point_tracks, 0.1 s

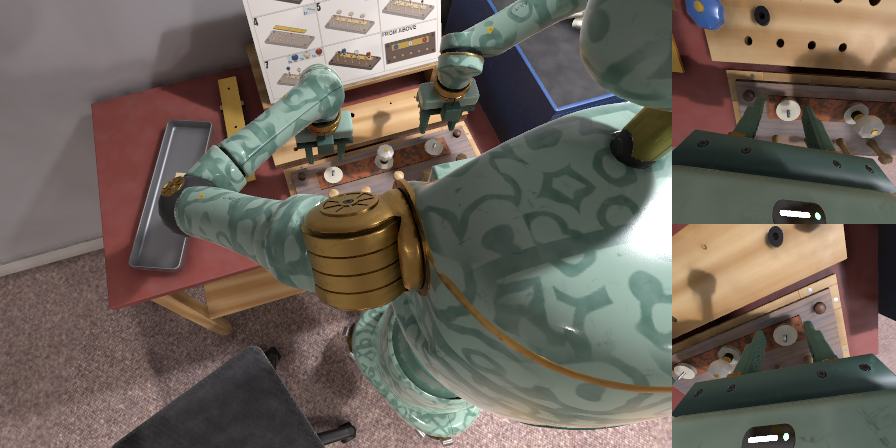R 224 -218 937, 2 38 93, 99 -11 3, 53. L -23 -147 914, 2 38 92, 99 -12 3, 53. Base. Camera 865, -3 -38 -92
0: (448.7, 88.2, 0.825)
1: (419.8, 126.3, 0.936)
2: (452.4, 122.8, 0.938)
10: (321.8, 121.4, 0.803)
11: (341.3, 153.0, 0.915)
12: (307.8, 156.9, 0.913)
base: (0.000, 0.000, 0.000)

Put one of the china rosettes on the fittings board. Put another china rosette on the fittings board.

0: (448.6, 100.1, 0.826)
1: (419.8, 137.0, 0.936)
2: (452.4, 133.4, 0.938)
10: (328.1, 132.0, 0.805)
11: (347.1, 162.5, 0.916)
12: (313.6, 166.5, 0.914)
